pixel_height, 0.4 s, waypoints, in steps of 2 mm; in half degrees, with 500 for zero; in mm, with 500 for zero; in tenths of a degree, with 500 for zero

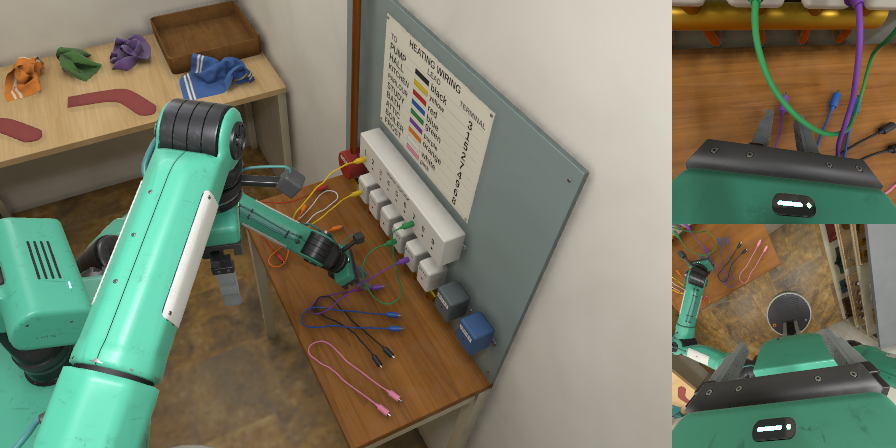R -143 576 456, 0 100 0, 16 0 -99, 110. L 73 1257 920, 61 79 10, 16 0 -99, 31. Base. Camera 2110, 0 74 67, 100 1 0

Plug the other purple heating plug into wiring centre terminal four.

R230259767 L373284411500505500497 B500500500
